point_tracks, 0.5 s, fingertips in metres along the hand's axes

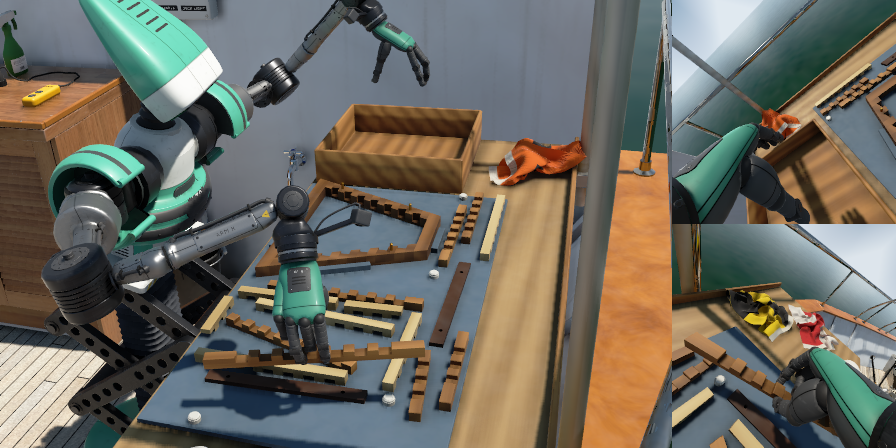R -22 189 1140, 16 87 47, -3 48 -88, 0, tips 14 32 124, 21 61 125, 6 34 76, -12 62 122, -19 33 63. L 151 -347 1820, 5 88 48, -95 -11 31, 96, tips 15 12 123, 21 -106 124, 4 -106 125, -12 -107 122, -28 -104 102. Base. Camera 1677, -6 -88 -48
0: (306.1, 282.3, 1.084)
1: (320.9, 344.6, 1.149)
2: (320.4, 353.1, 1.131)
3 thumb: (0.014, 0.032, 0.124)
4 index: (0.021, 0.061, 0.125)
5 middle: (0.006, 0.034, 0.076)
6 ring: (-0.012, 0.062, 0.122)
7 little: (-0.019, 0.033, 0.063)
10: (397.2, 28.5, 1.763)
11: (374.7, 77.3, 1.838)
12: (421.7, 79.7, 1.802)
13 thumb: (0.015, 0.012, 0.123)
14 index: (0.021, -0.106, 0.124)
15 middle: (0.004, -0.106, 0.125)
16 ring: (-0.012, -0.107, 0.122)
17 little: (-0.028, -0.104, 0.102)
base: (0.000, 0.000, 0.000)

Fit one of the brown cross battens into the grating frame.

0: (305.0, 240.0, 1.191)
1: (316.8, 298.1, 1.259)
2: (319.6, 304.7, 1.242)
3 thumb: (0.015, 0.040, 0.122)
4 index: (0.020, 0.056, 0.124)
6 ring: (-0.012, 0.061, 0.121)
10: (397.2, 28.4, 1.763)
11: (374.7, 77.2, 1.838)
12: (421.7, 79.6, 1.802)
